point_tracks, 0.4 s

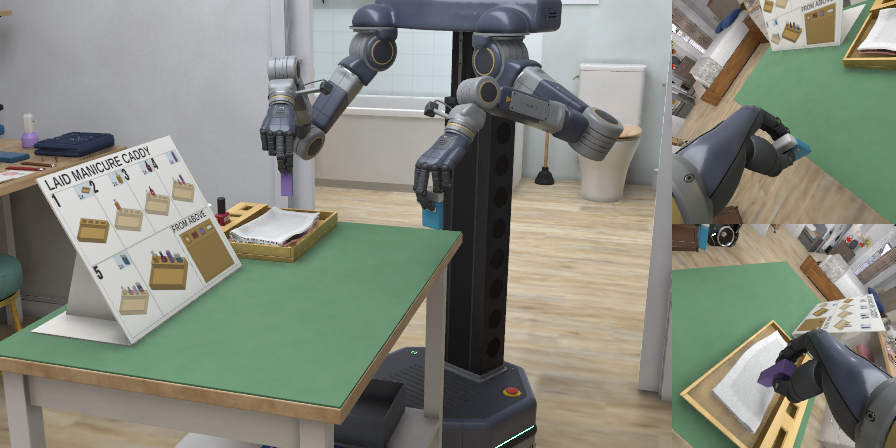R -112 -131 1954, 0 97 24, -5 24 -97, 19, tips 15 29 124, 23 62 126, 6 63 125, -10 43 56, -22 42 51. L 192 -43 1714, 1 96 27, 74 -18 65, 11, tips 15 -33 124, 24 -59 125, 7 -59 125, -10 -43 56, -22 -42 51. Base. Camera 556, -1 -96 -27
0: (284.6, 112.1, 1.925)
1: (286.5, 163.6, 1.972)
2: (284.6, 166.6, 1.935)
3: (0.015, 0.029, 0.124)
4: (0.023, 0.062, 0.126)
5: (0.006, 0.063, 0.125)
6: (-0.010, 0.043, 0.056)
7: (-0.022, 0.042, 0.051)
10: (432.9, 141.6, 1.682)
11: (436.7, 200.0, 1.724)
12: (426.2, 202.6, 1.704)
13: (0.015, -0.033, 0.124)
14: (0.024, -0.059, 0.125)
15: (0.007, -0.059, 0.125)
16: (-0.010, -0.043, 0.056)
17: (-0.022, -0.042, 0.051)
base: (0.000, 0.000, 0.000)

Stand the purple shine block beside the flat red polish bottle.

0: (246.3, 123.1, 1.945)
1: (248.9, 174.6, 1.984)
2: (245.5, 176.4, 1.961)
3: (0.017, 0.042, 0.120)
4: (0.022, 0.054, 0.123)
5: (0.006, 0.057, 0.122)
7: (-0.021, 0.041, 0.052)
10: (433.0, 141.6, 1.682)
11: (434.8, 200.4, 1.720)
12: (428.1, 202.1, 1.707)
13: (0.016, -0.046, 0.120)
14: (0.023, -0.052, 0.123)
15: (0.006, -0.053, 0.122)
16: (-0.010, -0.043, 0.055)
17: (-0.021, -0.041, 0.051)
